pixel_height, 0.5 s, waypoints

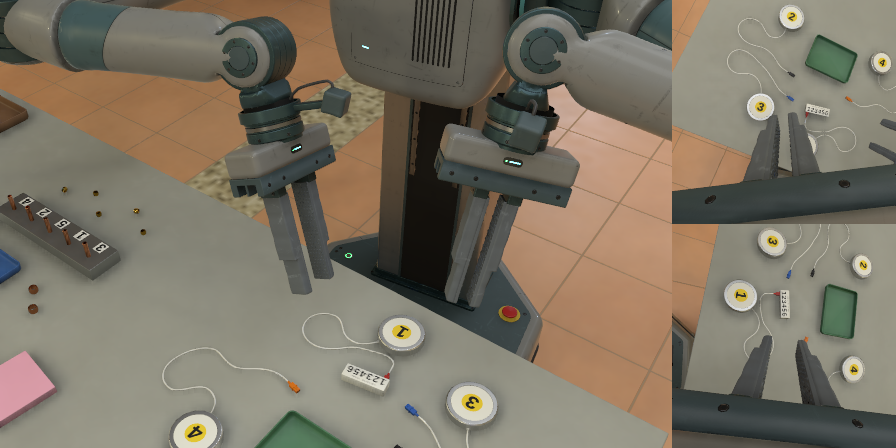R -32 593 590, 21 89 -41, -58 -22 -79, 32. L 133 553 528, -22 92 -33, -97 -20 11, 13. Camera 704, 0 66 75, 100 1 0

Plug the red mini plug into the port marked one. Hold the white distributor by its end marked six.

done
